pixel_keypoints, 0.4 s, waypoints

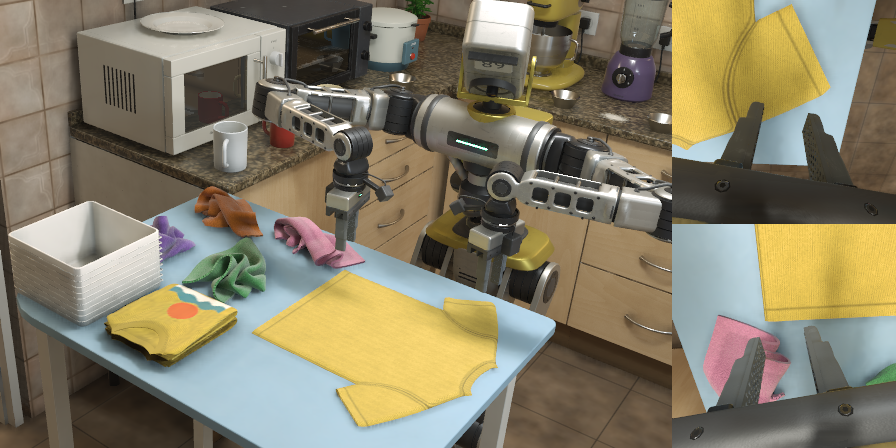R 19 32 1731, -6 89 46, -43 39 -81, 36. L 291 109 1632, -6 89 45, 72 -28 64, 36. Base. Camera 906, 6 -89 -46

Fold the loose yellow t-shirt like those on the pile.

R510484518512555514499568520 L654529530651602529639617529
